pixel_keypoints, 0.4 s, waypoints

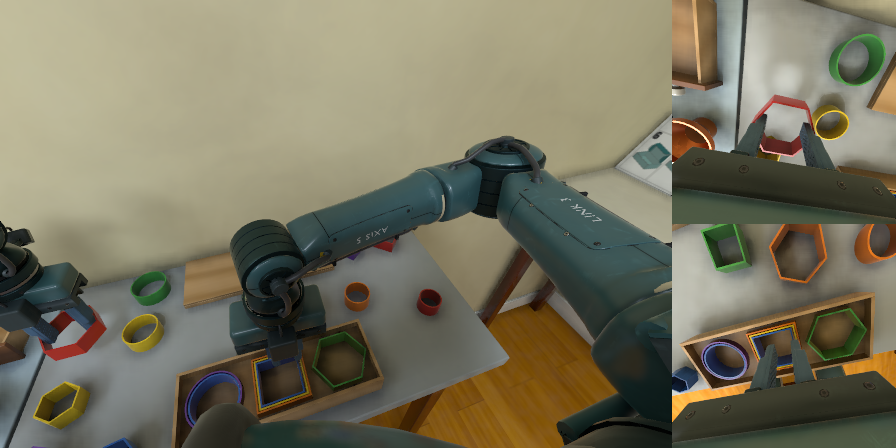R -73 190 432, -2 75 66, 96 -17 22, 20. L -420 166 465, 0 75 67, 95 -21 22, 47. Base. Camera 503, 0 -75 -66

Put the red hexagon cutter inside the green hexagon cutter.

R483547656473620637497617622 L236585475308646480256666477
